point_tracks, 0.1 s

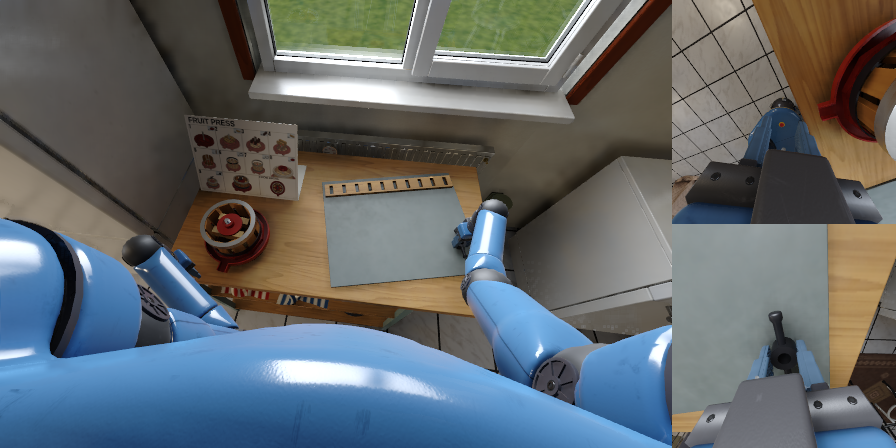R 463 71 964, 0 48 88, 100 -8 4, 35. L -451 170 801, 0 48 88, 67 -65 36, 36. Base. Camera 910, 0 -48 -88
0: (475.2, 227.1, 0.858)
1: (452.6, 242.7, 0.963)
2: (467.1, 241.5, 0.965)
10: (166.7, 264.9, 0.696)
11: (196.5, 271.8, 0.811)
12: (180.7, 284.8, 0.791)
base: (0.000, 0.000, 0.000)

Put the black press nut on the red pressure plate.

0: (476.6, 225.8, 0.850)
1: (458.3, 241.2, 0.955)
2: (463.6, 240.7, 0.956)
10: (166.6, 264.9, 0.696)
11: (196.4, 271.8, 0.811)
12: (180.7, 284.9, 0.791)
